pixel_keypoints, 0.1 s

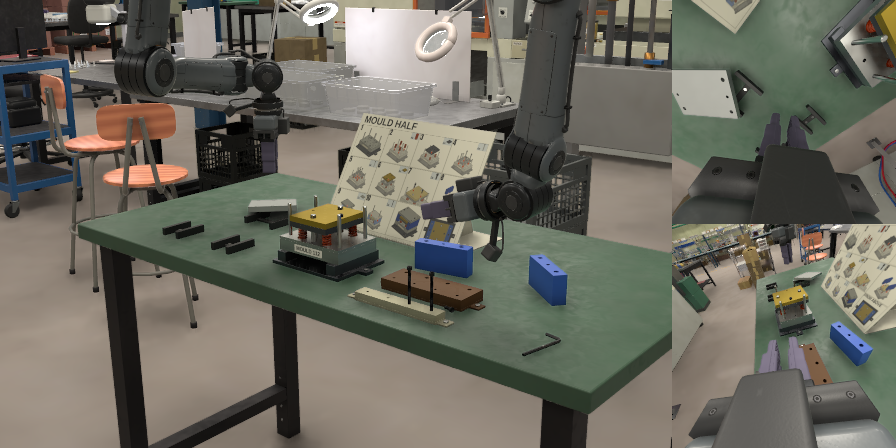R 175 -25 1587, -64 9 77, 75 -16 64, 16. L -151 -132 2025, 2 96 29, -15 29 -95, 14. Base. Camera 622, -2 -96 -29

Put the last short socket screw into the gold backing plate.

R647465497586487492610484502 L432336500 B500500500
